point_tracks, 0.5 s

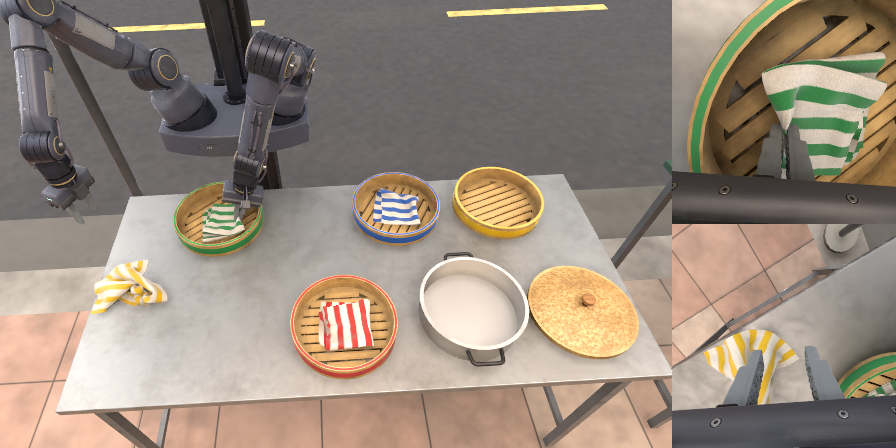R -661 -29 1186, 2 65 76, 38 -71 60, 39. L -299 -26 1375, -28 64 72, -96 -13 -26, 4. Base. Camera 1796, -2 -65 -76
0: (63.4, 179.0, 1.095)
1: (77.2, 219.8, 1.168)
2: (93.0, 204.3, 1.203)
10: (242.9, 187.3, 1.289)
11: (233.6, 213.9, 1.372)
12: (241.5, 215.0, 1.378)
base: (0.000, 0.000, 0.000)

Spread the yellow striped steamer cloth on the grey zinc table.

0: (63.3, 179.1, 1.095)
1: (77.1, 219.8, 1.168)
2: (93.0, 204.3, 1.203)
10: (249.0, 186.9, 1.290)
11: (236.2, 213.3, 1.370)
12: (250.0, 215.2, 1.381)
